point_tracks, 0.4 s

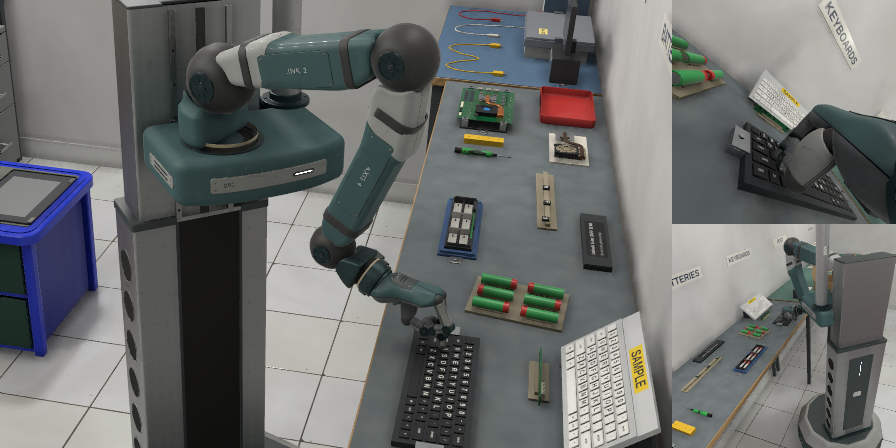R 171 192 1567, 39 90 19, 77 -21 -61, 0, tips 21 44 80, 18 45 123, 6 44 74. Base. Camera 922, 4 -88 -47
0: (412.4, 275.7, 1.544)
1: (435.2, 342.5, 1.573)
2: (445.5, 340.8, 1.561)
3: (0.021, 0.044, 0.080)
4: (0.018, 0.045, 0.123)
5: (0.006, 0.044, 0.074)
base: (0.000, 0.000, 0.000)

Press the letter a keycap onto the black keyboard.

0: (402.9, 266.9, 1.506)
1: (425.2, 336.8, 1.531)
2: (435.2, 335.5, 1.518)
3: (0.021, 0.044, 0.081)
4: (0.018, 0.047, 0.124)
5: (0.006, 0.044, 0.075)
